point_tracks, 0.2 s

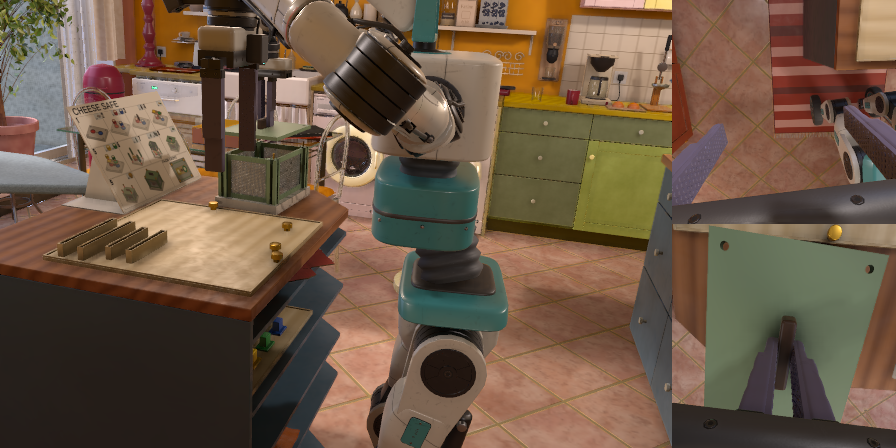R -188 -273 1649, -5 95 32, -94 -15 31, 15. L -144 -101 859, -5 95 32, 16 -31 94, 128. Base. Camera 1356, 5 -95 -32
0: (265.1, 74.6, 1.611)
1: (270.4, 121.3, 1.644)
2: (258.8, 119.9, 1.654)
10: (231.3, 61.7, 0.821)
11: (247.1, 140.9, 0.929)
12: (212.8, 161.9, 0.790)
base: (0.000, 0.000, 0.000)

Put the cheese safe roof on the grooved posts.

0: (264.9, 82.4, 1.617)
1: (269.0, 128.6, 1.651)
2: (259.8, 127.5, 1.659)
10: (231.4, 61.6, 0.821)
11: (247.2, 140.8, 0.929)
12: (212.9, 161.8, 0.790)
